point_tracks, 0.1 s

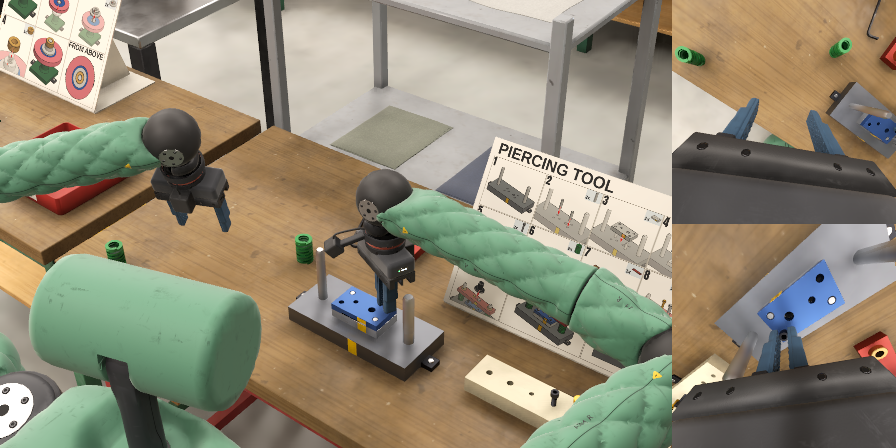R 84 128 1639, 5 81 59, -44 -51 74, 12. L -222 -6 1666, 12 60 79, 96 14 -25, 68. Camera 1149, -4 -81 -59
0: (384.3, 242.7, 1.569)
1: (390.2, 306.1, 1.628)
2: (381.0, 295.1, 1.651)
10: (185.2, 173.7, 1.570)
11: (227.0, 222.8, 1.654)
12: (178.7, 215.6, 1.677)

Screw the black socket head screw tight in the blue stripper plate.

0: (384.3, 242.7, 1.570)
1: (385.5, 304.5, 1.632)
2: (385.5, 296.6, 1.648)
10: (185.1, 173.7, 1.571)
11: (226.9, 222.8, 1.655)
12: (178.6, 215.6, 1.677)
